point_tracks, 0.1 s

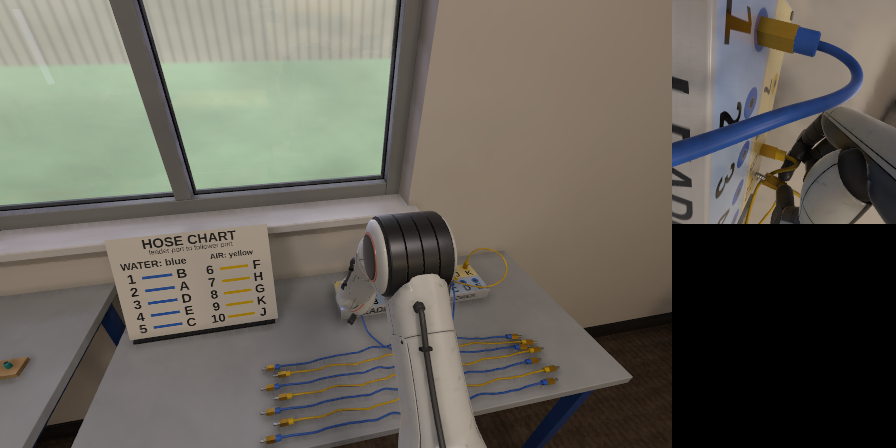R 196 152 1025, 82 11 56, -42 -55 73, 0, tips 20 52 156, 26 78 160, 9 64 88, -14 62 79, -31 60 72. Base. Camera 775, 0 -83 -56
0: (366.3, 267.2, 0.958)
1: (395.3, 270.2, 1.018)
2: (392.0, 266.3, 1.033)
3: (0.020, 0.052, 0.156)
4: (0.026, 0.078, 0.160)
5: (0.009, 0.064, 0.088)
6: (-0.014, 0.062, 0.079)
7: (-0.031, 0.060, 0.072)
base: (0.000, 0.000, 0.000)

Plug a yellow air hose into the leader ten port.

0: (366.1, 267.6, 0.959)
1: (395.1, 270.7, 1.019)
2: (391.8, 266.8, 1.033)
3: (0.027, 0.076, 0.142)
4: (0.031, 0.054, 0.143)
6: (-0.015, 0.062, 0.079)
